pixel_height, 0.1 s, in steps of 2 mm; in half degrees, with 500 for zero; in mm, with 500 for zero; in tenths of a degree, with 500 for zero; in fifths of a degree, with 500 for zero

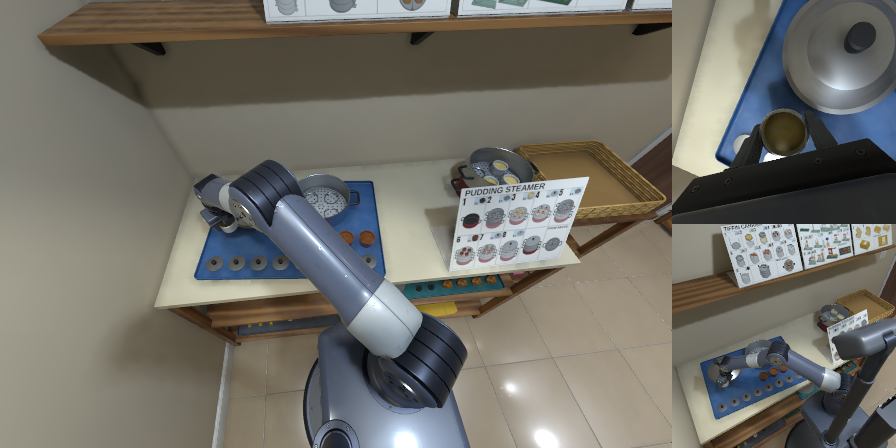R -377 702 508, -21 95 22, 72 0 69, 58. Base. Head -6 54. Camera 1592, 0 81 58, 100 0 0

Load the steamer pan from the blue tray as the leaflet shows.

R242216449500500500490 B500500500 E500500
